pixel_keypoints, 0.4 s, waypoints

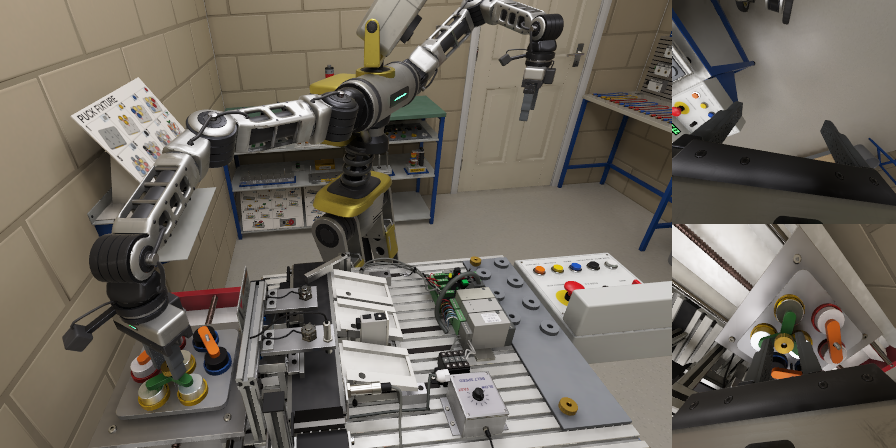R -262 220 603, 4 85 53, -87 -23 44, 32. L 539 -319 1081, 4 85 53, 52 -47 71, 110. Base. Camera 1485, -4 -85 -53

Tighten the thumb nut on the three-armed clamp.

R310624499350698533316717467 L699262500 B500500500
